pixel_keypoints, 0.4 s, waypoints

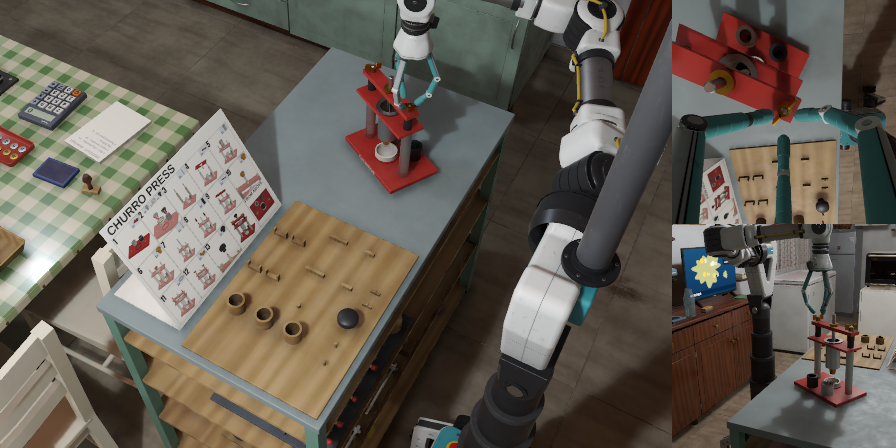R 167 -286 1730, 0 62 78, 41 71 -57, 28, tips 0 -20 199, 17 10 199, -18 10 200. Base. Camera 1461, 0 -62 -78

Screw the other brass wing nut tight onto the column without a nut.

R580254500564315493587315508t500500500i500500500m500500500 B500500500
